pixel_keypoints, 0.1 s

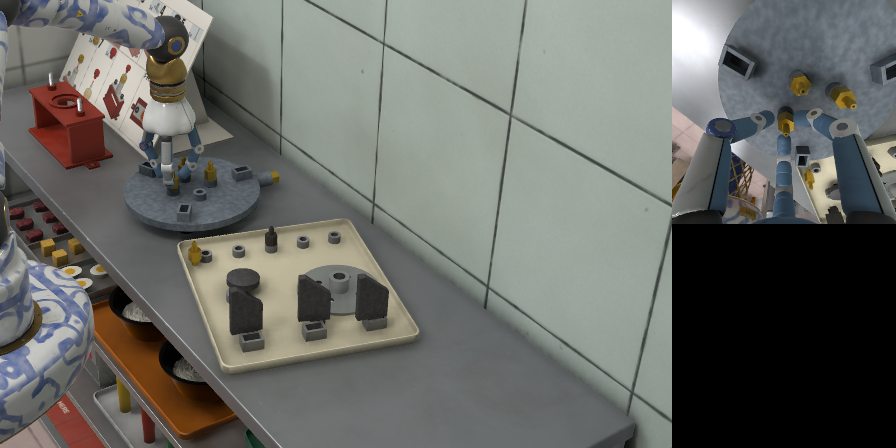R -287 -88 1951, -4 85 52, 87 29 -40, 26, tips 0 -21 146, 18 11 146, -18 11 146. Base. Camera 1040, 4 -85 -53

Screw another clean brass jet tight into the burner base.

R333332500321422496349426504t500500500i500500500m501500500 B500500500
